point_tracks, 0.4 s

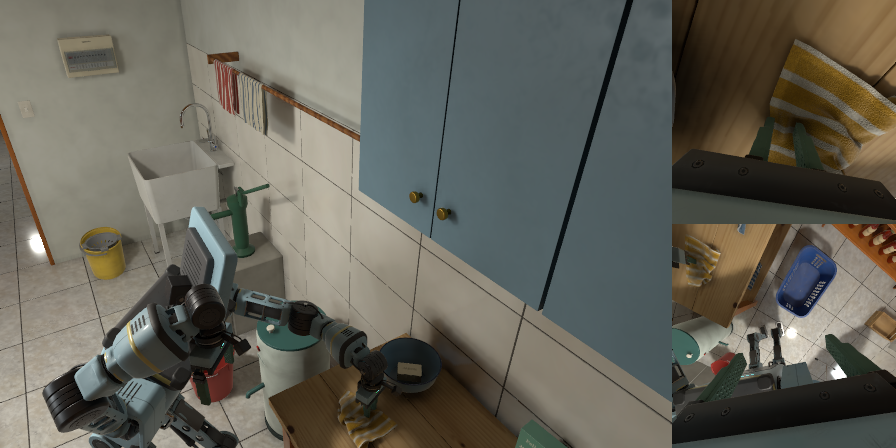R -265 346 1064, 0 86 51, -23 49 -84, 110. L 114 617 1572, 0 86 51, -61 40 -68, 27. Camera 1345, 0 -86 -51
0: (209.9, 337.6, 1.003)
1: (229.0, 355.9, 1.118)
2: (203.6, 400.4, 1.009)
10: (370.6, 383.7, 1.512)
11: (365.1, 413.4, 1.556)
12: (373.2, 403.9, 1.589)

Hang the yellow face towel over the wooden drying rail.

0: (210.2, 337.7, 1.003)
1: (229.3, 356.0, 1.118)
2: (203.9, 400.5, 1.009)
10: (370.1, 384.9, 1.512)
11: (366.0, 413.1, 1.562)
12: (371.4, 406.6, 1.584)
